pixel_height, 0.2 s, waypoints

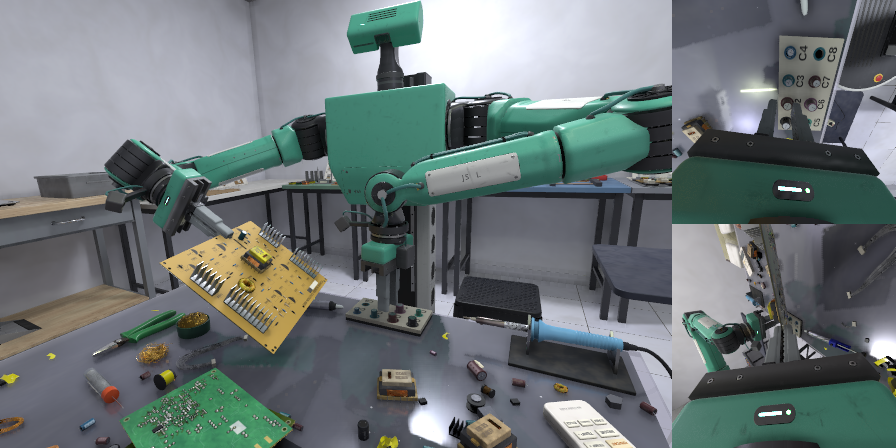R -202 132 570, 77 60 -22, -57 80 18, 2. L 83 280 589, -2 100 2, 62 0 79, 22. Base. Camera 333, -1 21 98, 100 5 0

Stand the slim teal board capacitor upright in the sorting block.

R223233203499500499498 L372282091506489506500 B500500500
